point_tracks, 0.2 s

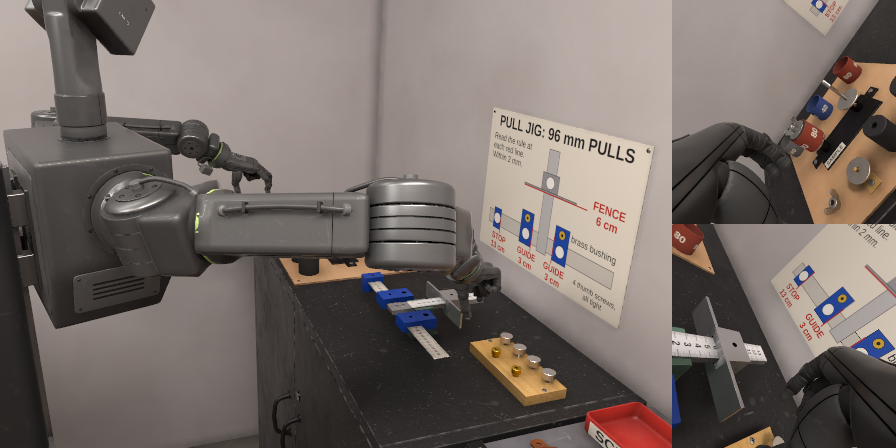R 245 143 1029, 19 88 43, 56 -46 69, 27, tips 13 12 104, 13 66 105, 5 37 62, -8 34 56, -18 33 50. L -203 -78 1442, 17 80 57, -94 30 -14, 53, tips 12 -6 104, 20 -72 105, 5 -72 106, -8 -34 56, -18 -33 50. Base. Camera 561, 2 -95 -33
0: (467.3, 245.1, 0.977)
1: (467.9, 311.2, 1.013)
2: (478.3, 296.5, 1.045)
3: (0.013, 0.012, 0.104)
4: (0.013, 0.066, 0.105)
5: (0.005, 0.037, 0.062)
6: (-0.008, 0.034, 0.056)
7: (-0.018, 0.033, 0.050)
10: (240.2, 149.3, 1.373)
11: (238.9, 195.8, 1.437)
12: (267.4, 187.1, 1.447)
13: (0.012, -0.006, 0.104)
14: (0.020, -0.072, 0.105)
15: (0.005, -0.072, 0.106)
16: (-0.008, -0.034, 0.056)
17: (-0.018, -0.033, 0.050)
base: (0.000, 0.000, 0.000)

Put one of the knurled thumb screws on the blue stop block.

0: (491.1, 249.4, 0.982)
1: (489.7, 316.3, 1.012)
2: (494.7, 303.5, 1.047)
3: (0.013, 0.015, 0.104)
4: (0.013, 0.064, 0.105)
5: (0.004, 0.037, 0.062)
6: (-0.008, 0.034, 0.055)
7: (-0.018, 0.032, 0.050)
10: (240.1, 149.4, 1.373)
11: (238.8, 196.0, 1.437)
12: (267.2, 187.2, 1.447)
